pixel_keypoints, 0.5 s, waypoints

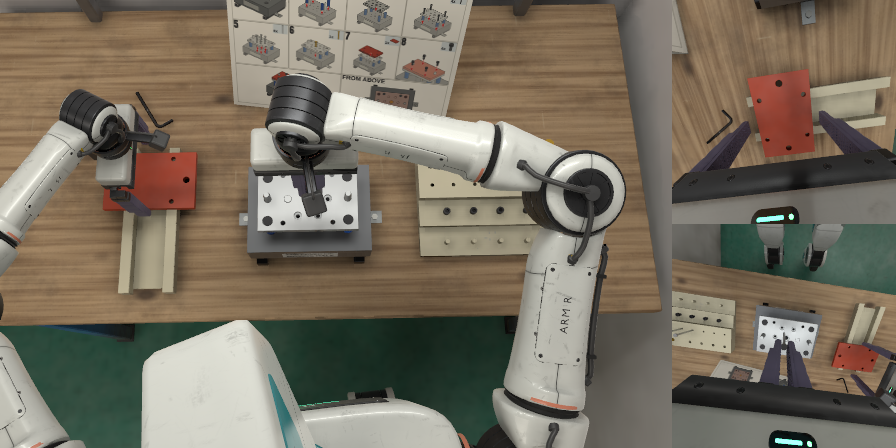R -38 -54 875, 0 25 97, -100 2 0, 11. L -351 -89 1093, 0 24 97, 2 97 -24, 128. Base. Camera 1104, 1 -25 -97

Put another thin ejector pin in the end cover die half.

R451418533466457529448458529 L287389500307483499312369500 B500500500
